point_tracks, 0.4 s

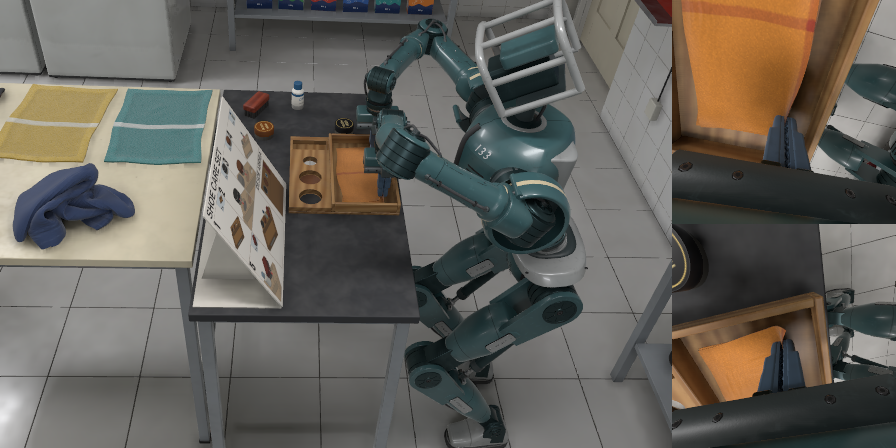R 107 -211 1922, -4 74 67, 100 1 5, 2. L 119 -85 1784, -5 74 67, 100 1 7, 2. Base. Camera 1162, 6 -74 -67
0: (377.4, 108.8, 1.842)
1: (369.8, 146.1, 1.922)
2: (377.8, 146.2, 1.923)
10: (386.7, 151.9, 1.703)
11: (386.0, 189.9, 1.785)
12: (377.4, 189.7, 1.783)
base: (0.000, 0.000, 0.000)

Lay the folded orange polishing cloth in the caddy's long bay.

0: (379.3, 106.6, 1.838)
1: (367.8, 144.0, 1.917)
2: (383.5, 144.2, 1.919)
10: (388.4, 149.7, 1.699)
11: (391.9, 187.9, 1.781)
12: (375.0, 187.7, 1.779)
